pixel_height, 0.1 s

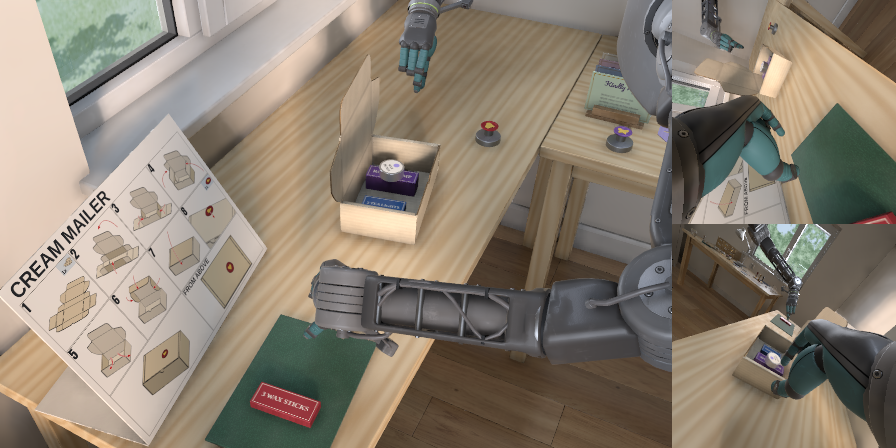R 150 719 1247, -8 94 -33, -28 -34 -90, 16, tips 16 25 125, 16 68 125, 6 44 74, -10 41 66. L -44 790 698, -47 87 18, -35 1 -94, 34, tips 15 -13 124, 15 -81 125, 6 -44 74, -10 -41 66. Base. Camera 873, -2 66 75, 100 2 0

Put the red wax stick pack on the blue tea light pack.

R418083155500500500501t500500500i499500501m500500500r500500500 L300347075499501500501t500500500i500499500m500500500r500500500 B500500500
